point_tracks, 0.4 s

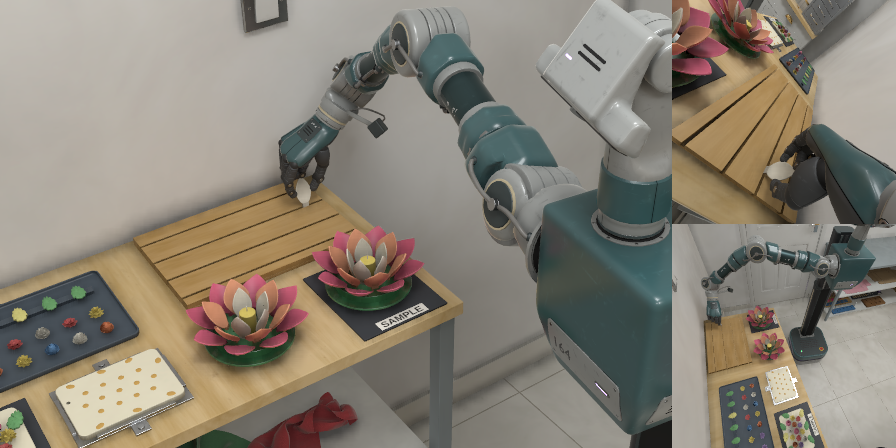R -60 -65 1827, -8 73 68, -84 32 -44, 15, tips 15 25 124, 15 67 125, 6 43 72, -10 40 64, -21 39 58. Base. Camera 1035, -5 -82 -57
0: (306.0, 135.8, 1.745)
1: (310.2, 184.6, 1.835)
2: (293.9, 190.4, 1.820)
3: (0.015, 0.025, 0.124)
4: (0.015, 0.067, 0.125)
5: (0.006, 0.043, 0.072)
6: (-0.010, 0.040, 0.064)
7: (-0.021, 0.039, 0.058)
base: (0.000, 0.000, 0.000)

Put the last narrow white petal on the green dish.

0: (309.9, 137.2, 1.736)
1: (307.7, 184.8, 1.827)
2: (298.3, 188.1, 1.818)
3: (0.016, 0.031, 0.123)
4: (0.016, 0.061, 0.124)
5: (0.006, 0.043, 0.067)
6: (-0.010, 0.040, 0.059)
7: (-0.021, 0.039, 0.055)
